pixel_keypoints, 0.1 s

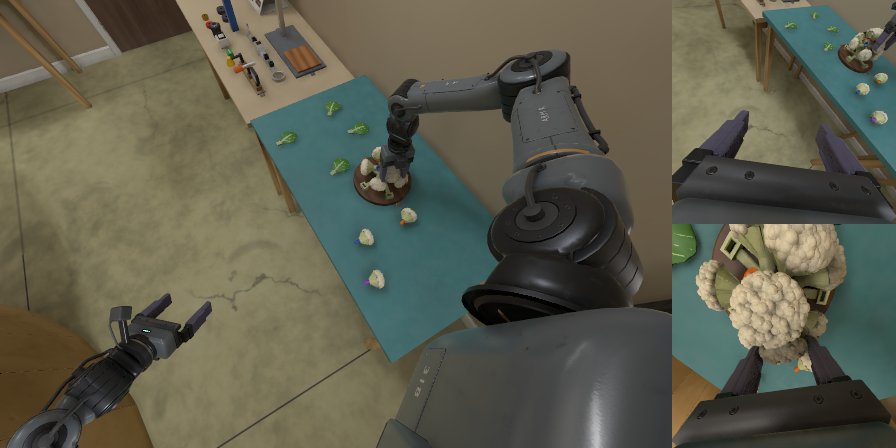R 193 -166 942, 3 53 85, 98 -19 8, 63. L -348 188 641, 19 -39 90, 98 14 -14, 94. Base. Camera 918, 0 -41 -91

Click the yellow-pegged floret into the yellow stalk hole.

R561386499542429499569422499 L308680500 B500500500
